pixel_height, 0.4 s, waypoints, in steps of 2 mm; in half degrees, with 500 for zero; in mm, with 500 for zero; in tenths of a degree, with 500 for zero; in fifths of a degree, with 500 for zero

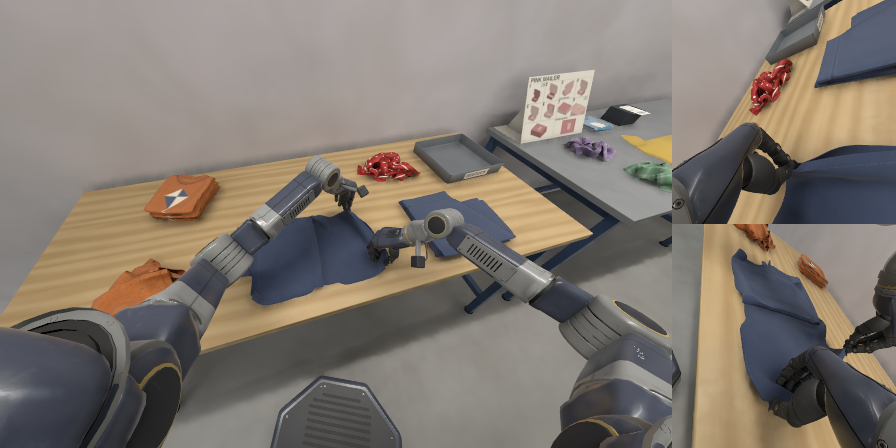R 139 594 374, 0 100 0, -90 0 43, 18, tips 15 29 124, 21 62 126, 4 63 125, -13 62 121, -28 62 109. L 37 541 551, 0 100 0, -50 0 -87, 0, tips 13 -43 123, 21 -48 125, 8 -50 126, -13 -47 122, -27 -49 109. Base. Head 9 49. Camera 1430, 0 75 66, 100 0 0

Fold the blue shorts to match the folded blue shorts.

R379258417500500500485t500508500i500491500m500493500r500492500l500492500 L346206444500500500500t508464478i497522489m497512493r500500500l499501500 B500500500
